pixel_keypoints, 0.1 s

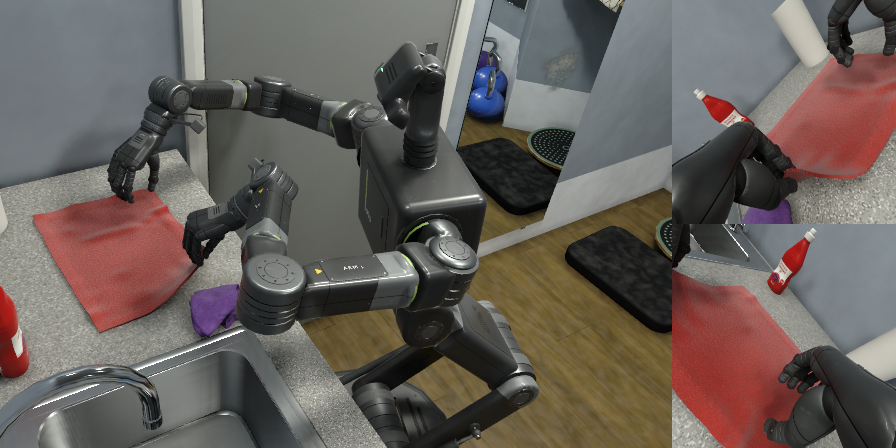R -430 -71 1485, -15 80 58, -56 42 -72, 47, tips 15 16 125, 21 77 125, 4 78 126, -12 78 121, -28 80 109. L -273 56 1353, -29 76 58, 94 11 33, 0, tips 15 -35 125, 22 -51 126, 4 -49 126, -13 -47 122, -28 -49 109. Base. Camera 1920, 9 -77 -64

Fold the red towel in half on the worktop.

R308364527319423528298441528t500500500i500500500m501501499r500500500l500500500 L375471500t507455473i495528485m501515491r500499500l500500500 B500500500
